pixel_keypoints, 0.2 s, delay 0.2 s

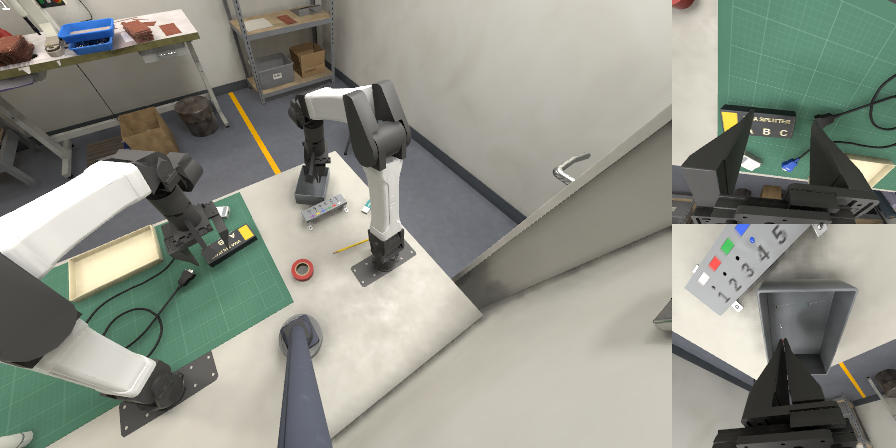R -58 -149 768, 0 45 89, -100 6 -3, 3. L -309 76 570, 0 59 81, -82 47 -34, 75. Camera 632, 0 -54 -84

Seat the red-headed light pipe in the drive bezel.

R487397456498432462494431468 L351502501356559500394530500
